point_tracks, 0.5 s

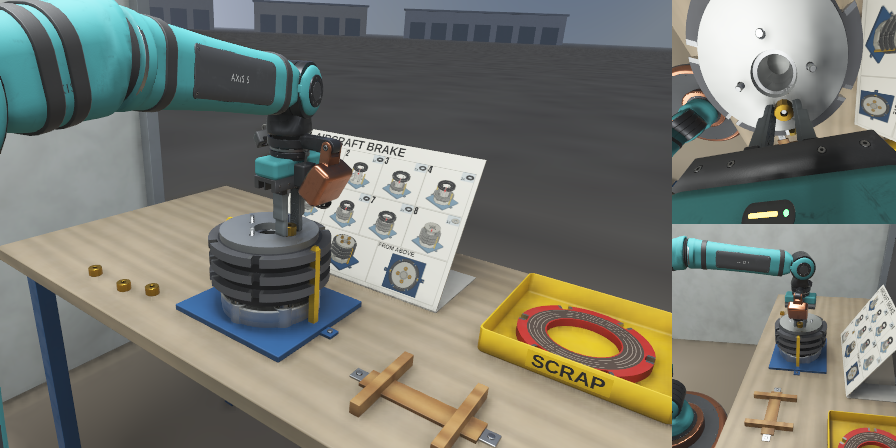R -79 3 863, -4 94 35, 62 -25 74, 25. Camera 482, 4 -94 -35
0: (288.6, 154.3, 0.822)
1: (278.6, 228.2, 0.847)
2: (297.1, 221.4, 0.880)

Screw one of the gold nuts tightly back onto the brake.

0: (288.2, 153.7, 0.822)
1: (283.7, 230.5, 0.836)
2: (291.3, 218.2, 0.891)
